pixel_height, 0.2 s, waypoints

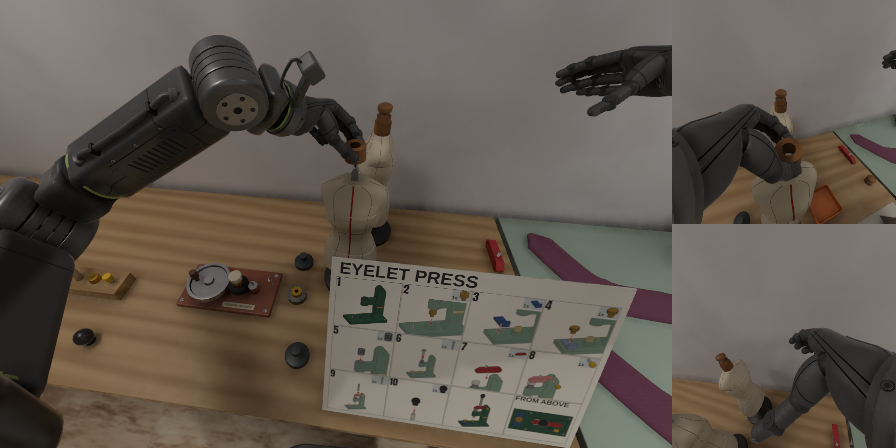R 337 156 404, -79 59 18, 22 0 98, 81, tips 13 -22 96, 18 101 97, 4 102 98, -11 102 95, -24 98 78. L 29 229 382, 67 74 -9, -14 1 -99, 27, tips 12 -15 104, 20 -55 105, 5 -55 105, -9 -36 47, -18 -35 43. Base. Camera 599, 0 73 69, 100 0 0

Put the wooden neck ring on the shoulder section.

R572093442t500500500i500501500m500500500r500500499l500501499 L355147368502500505485t501484497i499508498m500508497r500501500l500500500 B500500500
